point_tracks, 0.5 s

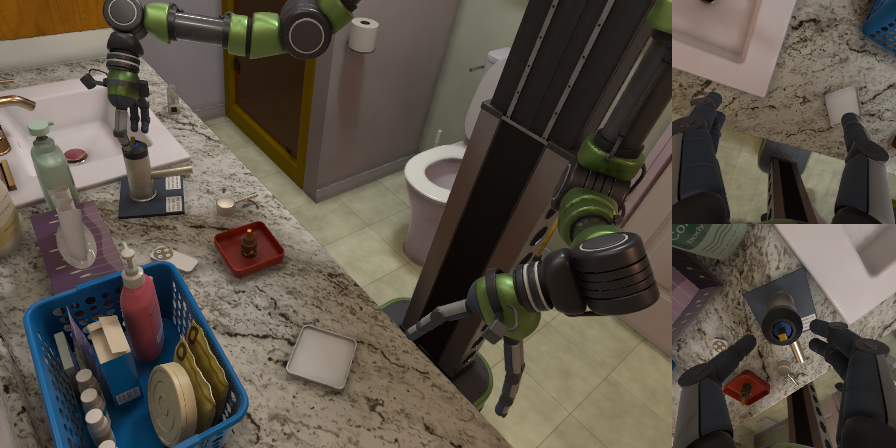R -435 -190 1025, -13 71 69, 2 -70 72, 58, tips 0 -40 144, 12 36 146, -12 35 146. L 169 195 656, -39 80 45, -76 -56 33, 126, tips 0 75 145, 12 -74 147, -12 -74 147. Base. Camera 776, 13 -73 -67
0: (123.0, 83.7, 0.942)
1: (126.6, 145.1, 0.997)
2: (138.5, 124.6, 1.053)
3: (0.000, -0.040, 0.144)
4: (0.012, 0.036, 0.146)
5: (-0.012, 0.035, 0.146)
10: (505.7, 300.9, 0.602)
11: (414.1, 331.1, 0.680)
12: (504.4, 400.4, 0.632)
13: (0.000, 0.075, 0.145)
14: (0.012, -0.074, 0.147)
15: (-0.012, -0.074, 0.147)
base: (0.000, 0.000, 0.000)

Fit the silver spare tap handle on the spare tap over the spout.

0: (163.4, 93.3, 0.947)
1: (164.8, 154.7, 1.000)
2: (175.4, 132.1, 1.060)
3: (0.000, -0.041, 0.145)
4: (0.012, 0.041, 0.146)
5: (-0.012, 0.041, 0.146)
10: (505.3, 301.0, 0.602)
11: (413.8, 331.2, 0.680)
12: (504.1, 400.5, 0.632)
